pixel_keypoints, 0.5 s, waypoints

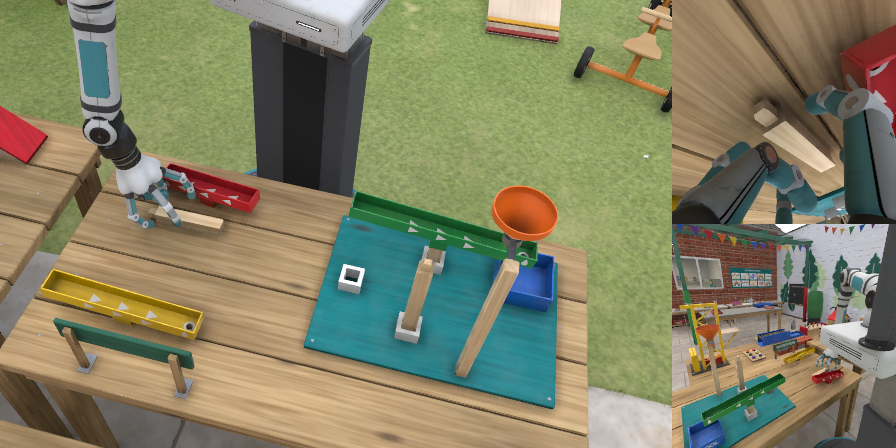R -398 -36 1476, 28 66 70, 94 -2 -35, 98, tips 0 28 99, 43 -14 147, 42 57 147, -42 58 147, -43 -14 146. Base. Camera 1193, 6 -62 -78

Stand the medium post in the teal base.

R303426509305483509350481508t500500500i500500501m500500500r500500500l500500500 B500500500
